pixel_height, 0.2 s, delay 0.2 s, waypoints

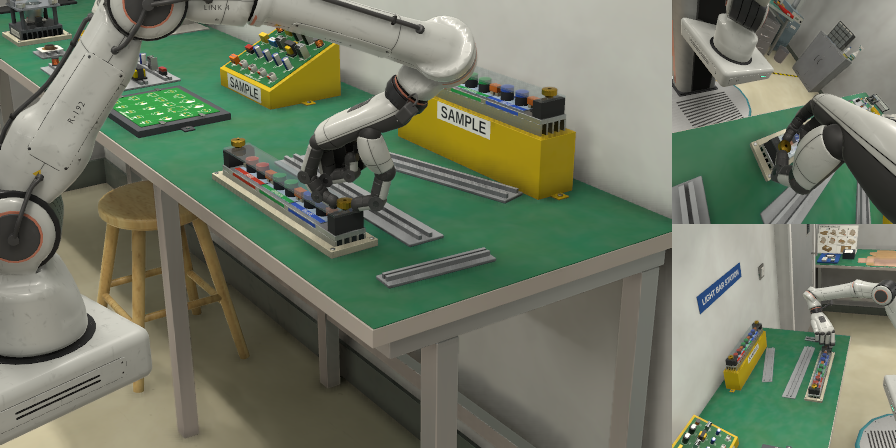R -3 629 1518, -5 100 4, -93 -6 37, 8, tips 24 46 154, 25 86 157, 9 64 89, -14 61 79, -31 60 72. Base. Camera 688, -1 39 92, 100 3 0

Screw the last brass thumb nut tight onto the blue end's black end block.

R344209059501500500505t500496500i500503500m500500500r500500500l501499501 B500499500
